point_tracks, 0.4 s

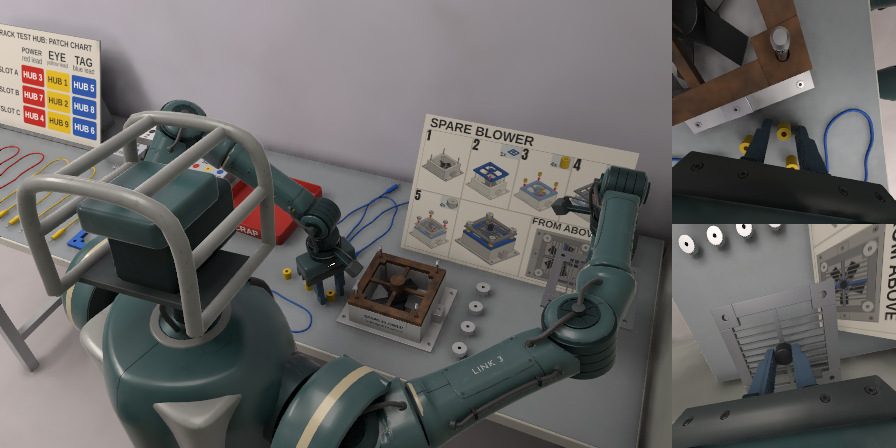R 456 99 1084, 7 74 67, 43 -63 65, 22. L -12 145 1278, 8 75 66, -87 38 -32, 34. Base. Camera 968, -7 -75 -66
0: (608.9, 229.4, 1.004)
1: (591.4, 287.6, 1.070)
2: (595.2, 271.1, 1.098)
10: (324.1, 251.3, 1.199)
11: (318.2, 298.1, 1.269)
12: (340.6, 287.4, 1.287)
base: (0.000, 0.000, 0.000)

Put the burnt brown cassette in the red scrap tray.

0: (608.9, 229.2, 1.003)
1: (591.8, 285.7, 1.073)
2: (594.8, 272.6, 1.095)
10: (321.8, 229.5, 1.160)
11: (313.4, 281.1, 1.226)
12: (341.4, 266.1, 1.251)
